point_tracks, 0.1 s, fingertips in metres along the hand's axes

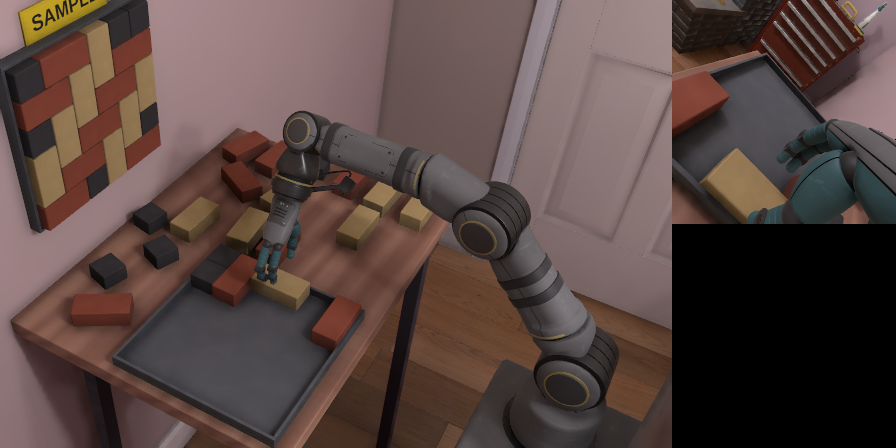R -89 66 1241, -5 74 67, -46 58 -67, 50, tips 13 8 105, 18 70 105, 3 71 105. Base. Camera 940, 7 -75 -66
0: (280.0, 207.7, 1.161)
1: (290.4, 250.8, 1.265)
2: (268.4, 277.6, 1.218)
3 thumb: (0.013, 0.008, 0.105)
4 index: (0.018, 0.070, 0.105)
5 middle: (0.003, 0.071, 0.105)
base: (0.000, 0.000, 0.000)

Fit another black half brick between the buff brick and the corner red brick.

0: (279.6, 205.1, 1.158)
1: (290.1, 248.6, 1.262)
2: (268.1, 275.3, 1.215)
3 thumb: (0.012, 0.007, 0.105)
